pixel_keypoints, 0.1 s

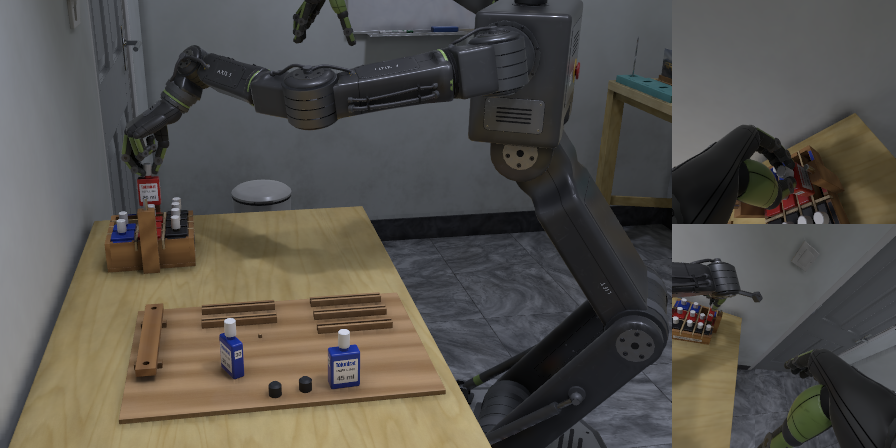R -24 -380 1557, 0 93 37, -93 -13 33, 96, tips 15 -12 123, 21 106 124, 4 106 125, -13 107 122, -28 104 102. L -366 -109 1488, -1 94 35, 95 -9 29, 8, tips 15 -37 124, 24 -59 125, 6 -60 124, -10 -43 55, -22 -42 50. Base. Camera 611, 0 -93 -37

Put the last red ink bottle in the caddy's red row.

R487137500t500500500 L310336503319426502309427504t501490497i499504499m500505498r500500500l501500500 B500500500
